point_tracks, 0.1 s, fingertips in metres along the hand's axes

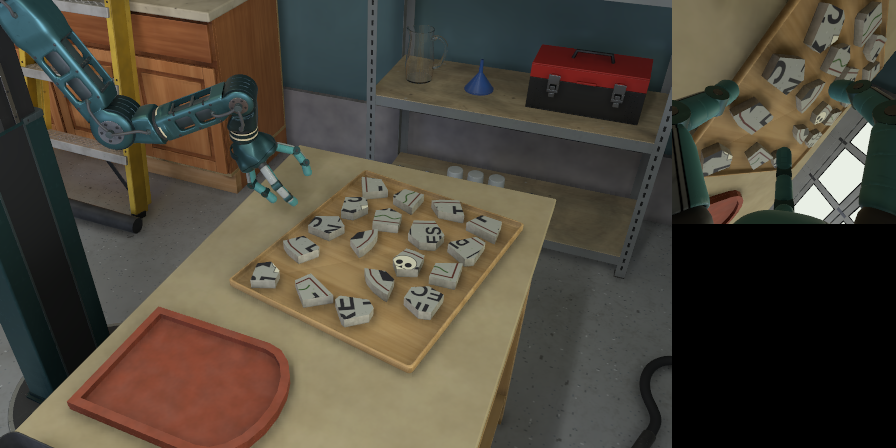R -101 -76 1432, 61 67 43, 75 -29 -59, 95, tips 0 -56 152, 48 28 153, -48 28 153. Base. Camera 899, -2 -81 -59
0: (252.2, 148.4, 1.380)
1: (270.3, 196.4, 1.466)
2: (307.8, 179.2, 1.398)
3 thumb: (0.000, -0.056, 0.152)
4 index: (0.048, 0.028, 0.153)
5 middle: (-0.048, 0.028, 0.153)
base: (0.000, 0.000, 0.000)

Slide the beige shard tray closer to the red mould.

0: (254.7, 145.6, 1.384)
1: (269.1, 187.5, 1.487)
2: (299.7, 190.4, 1.399)
